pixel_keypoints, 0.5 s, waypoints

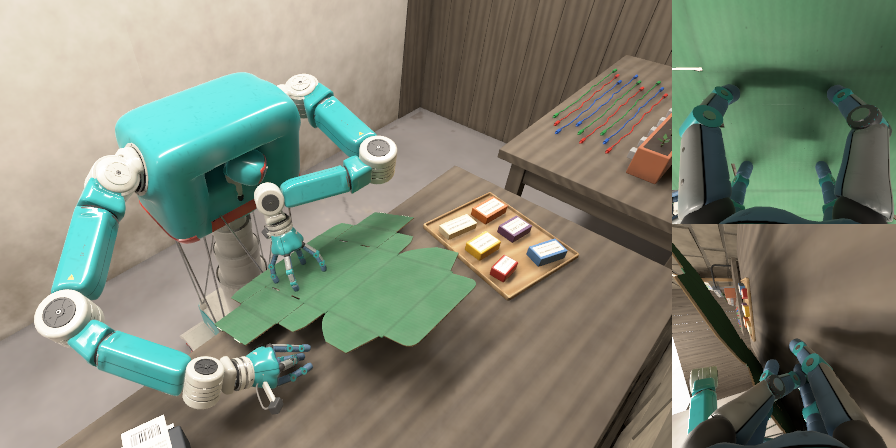R -68 281 948, 80 -2 60, -58 18 79, 0, tips 0 21 111, 18 0 130, 0 26 131, -18 0 131. L -94 126 1164, 31 87 38, 7 -42 91, 113, tips 0 63 123, 64 0 123, 0 -63 123, -64 0 123. Base. Camera 1676, -2 -74 -67

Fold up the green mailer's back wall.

R449698565500667541497666543t500502497i500500500m500495499r500500500 L447516505467557501461595508t500498500i499500500m500500500r501500500 B500500500
